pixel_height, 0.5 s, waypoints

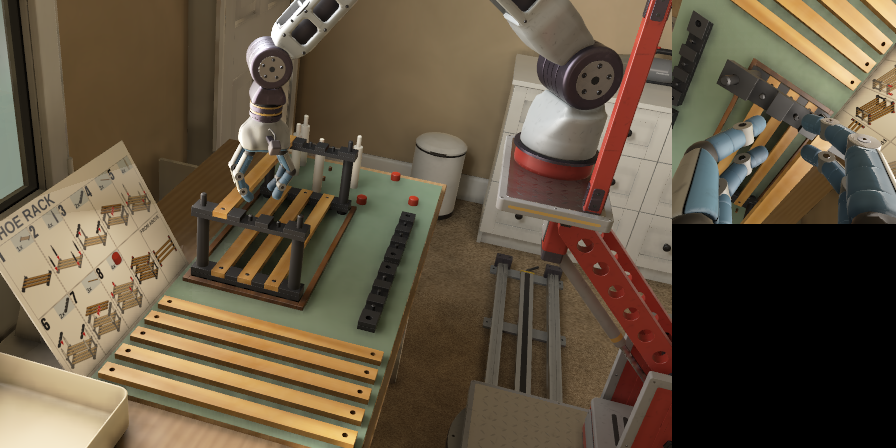R -78 616 1211, 0 100 1, -94 0 -34, 36, tips 18 -26 146, 18 26 146, -18 26 146, -18 -26 146. Base. Camera 855, 5 49 87, 99 -11 0

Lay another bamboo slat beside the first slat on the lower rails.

R269237196499443500499t500500500i500499500m500500500r500500500
